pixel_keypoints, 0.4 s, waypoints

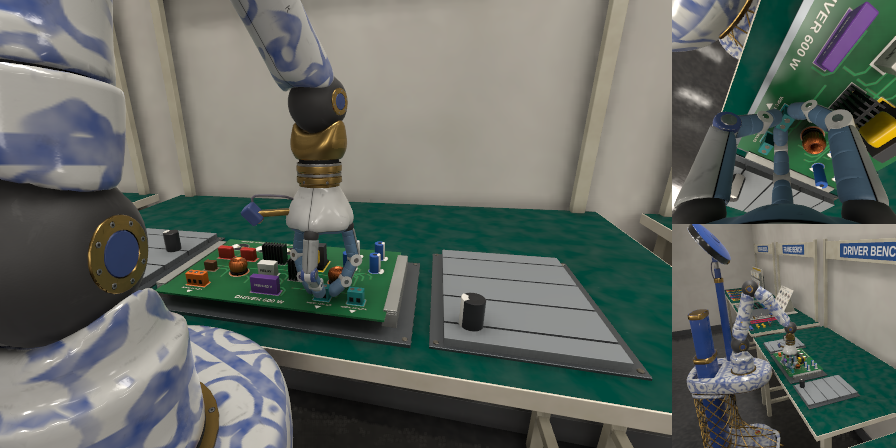R -21 91 503, 1 97 26, 27 -25 93, 13, tips 0 -11 141, 16 4 144, -16 4 144. Base. Camera 299, -4 -94 -33

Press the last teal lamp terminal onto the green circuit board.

R483469500480601493489583504t500496500i503502500m498501500 B500500500
